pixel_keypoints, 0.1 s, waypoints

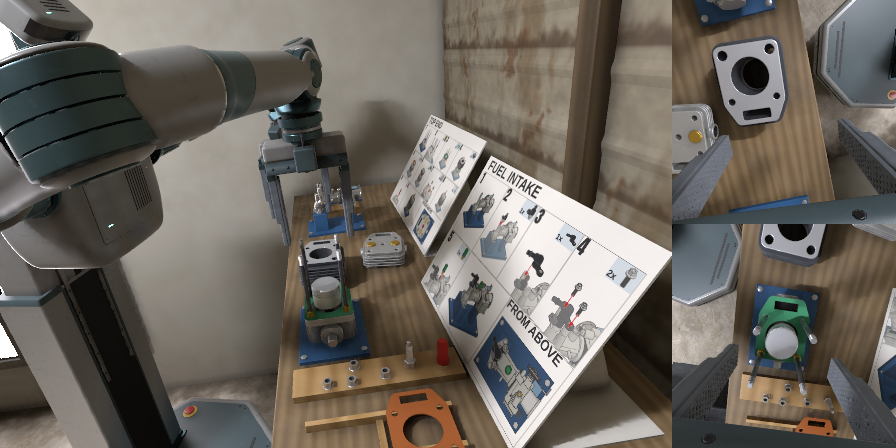R -31 15 710, 13 91 39, 99 -15 1, 98. L -81 -34 948, 12 91 39, -99 11 6, 116. Base. Camera 493, -13 -91 -39

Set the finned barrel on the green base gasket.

R489423400462539407536523407 L464416479443497481501488479 B500500500
